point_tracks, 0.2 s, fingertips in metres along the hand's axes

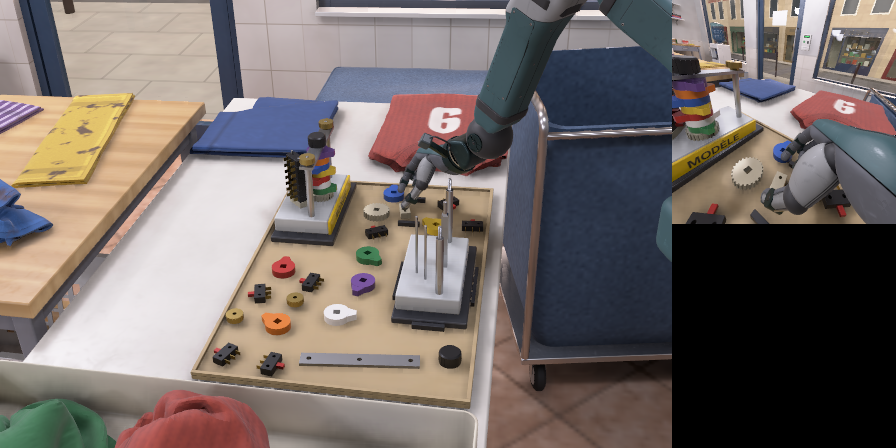R 127 -54 1548, -51 75 42, -5 -51 86, 30, tips 15 16 124, 15 78 125, 6 44 74. Base. Camera 805, -5 -86 -52
0: (440.4, 142.7, 1.498)
1: (405.3, 200.3, 1.527)
2: (402.1, 187.3, 1.570)
3 thumb: (0.015, 0.016, 0.124)
4 index: (0.015, 0.078, 0.125)
5 middle: (0.006, 0.044, 0.074)
base: (0.000, 0.000, 0.000)

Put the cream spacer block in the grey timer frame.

0: (441.2, 149.7, 1.507)
1: (406.3, 206.8, 1.536)
2: (403.3, 193.6, 1.579)
